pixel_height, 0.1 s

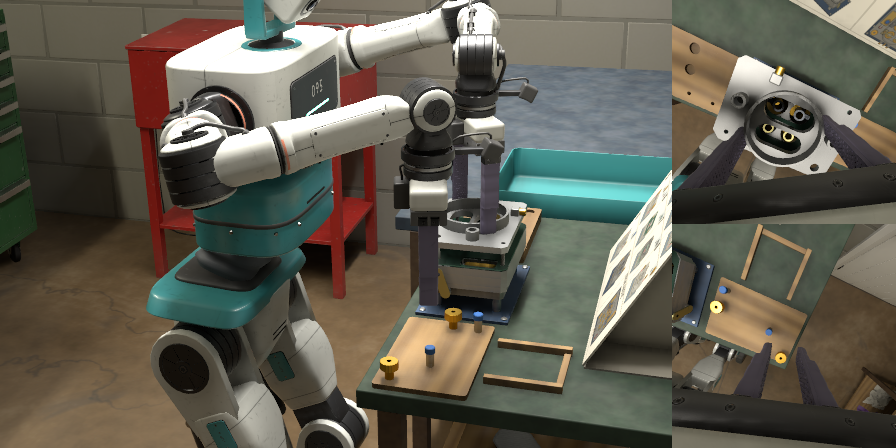R 102 646 1328, 0 100 0, -6 0 -100, 38. L 197 653 1618, 0 100 0, 26 0 -97, 112. Base. Camera 794, -1 38 92, 100 4 0

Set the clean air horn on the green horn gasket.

R427287148 L472210142500500500490 B500500500
